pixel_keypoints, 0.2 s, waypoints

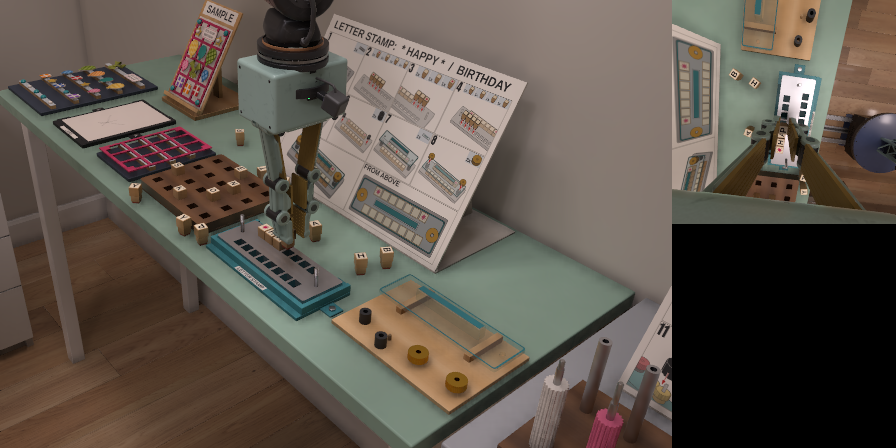R -63 -2 1037, -4 86 52, -76 31 -57, 16. Camera 615, 4 -86 -52

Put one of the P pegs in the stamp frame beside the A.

R457397508464504506447515509
